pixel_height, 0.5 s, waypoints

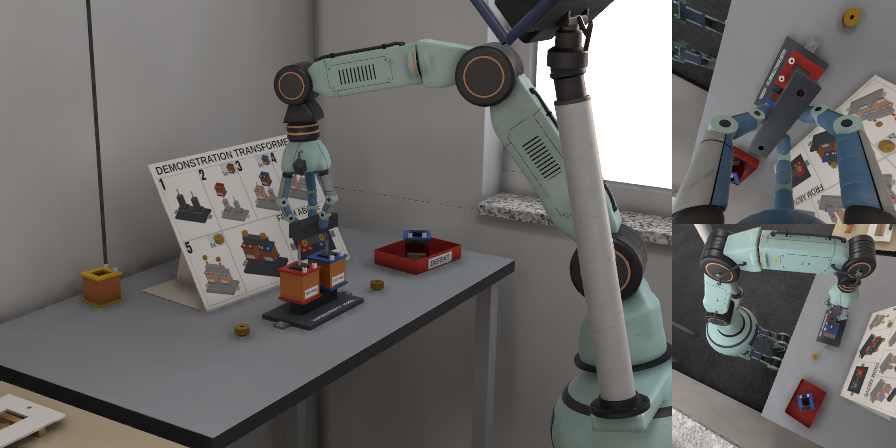R -50 537 1907, 7 100 -5, -82 9 56, 36, tips 0 -25 150, 22 14 147, -23 13 147. Base. Camera 717, 0 28 96, 100 1 0

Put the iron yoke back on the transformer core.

R309228160499498497485t500519493i495485495m503487496 B500500500
